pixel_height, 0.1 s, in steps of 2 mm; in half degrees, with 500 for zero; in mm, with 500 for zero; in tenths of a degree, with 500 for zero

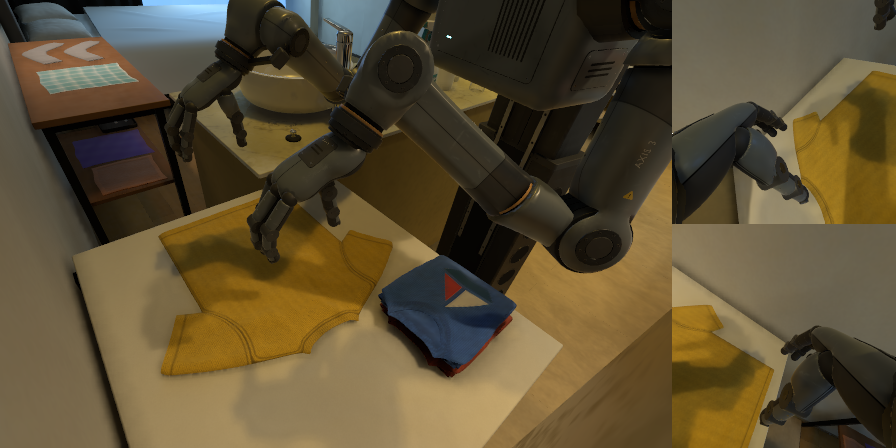R -200 293 557, -1 100 -1, -83 -1 -56, 87, tips 17 -3 124, 28 99 125, 6 102 125, -17 98 121. L -29 298 348, 0 100 0, 88 0 48, 87, tips 17 4 124, 28 -99 125, 6 -101 125, -17 -98 121. Base. Camera 1274, 4 64 77, 100 -6 0

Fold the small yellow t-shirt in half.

R205151484500499501493t500502500i500496500m500495500r500497500 L283238482500498500493t500499499i500504499m500505500r500504500 B500500500
